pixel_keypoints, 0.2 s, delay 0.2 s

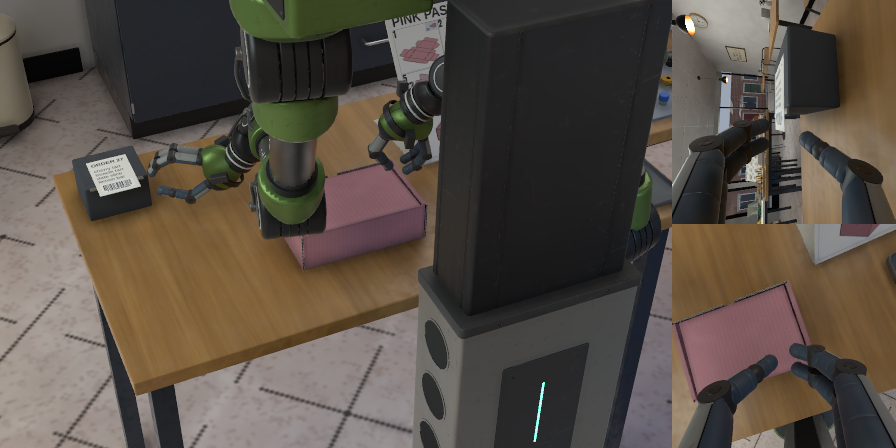R 107 -107 1837, -7 54 84, 99 -7 13, 13, tips 0 -16 145, 12 14 146, -12 15 147. L -322 -83 1938, -97 18 15, 23 77 59, 32, tips 0 25 145, 12 -24 147, -12 -23 147. Base. Camera 2009, -1 -79 -62

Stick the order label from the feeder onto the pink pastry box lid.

R569344500t500500501i500500500m500500500 L365420501308452500299422501t500499501i500500500m500500500 B500500500
